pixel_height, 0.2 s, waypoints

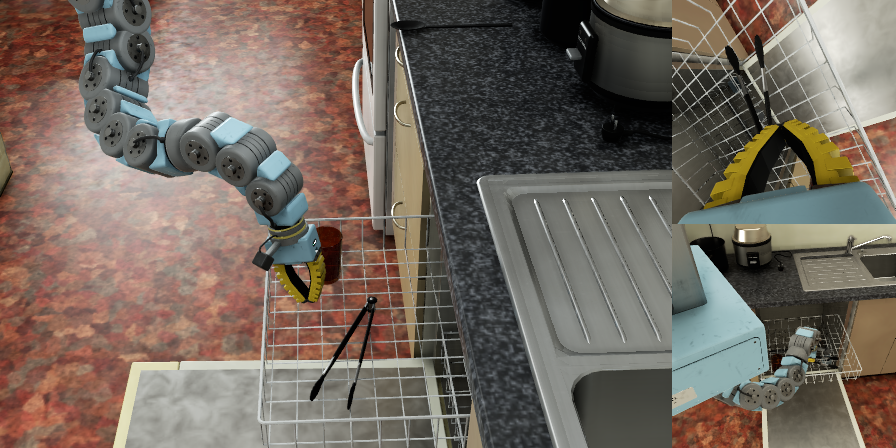R -66 999 1118, 23 96 -14, -94 26 23, 0. Base. Camera 1109, -1 60 80, 100 2 0

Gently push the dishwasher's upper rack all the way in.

R288288117496499488501 B500500500
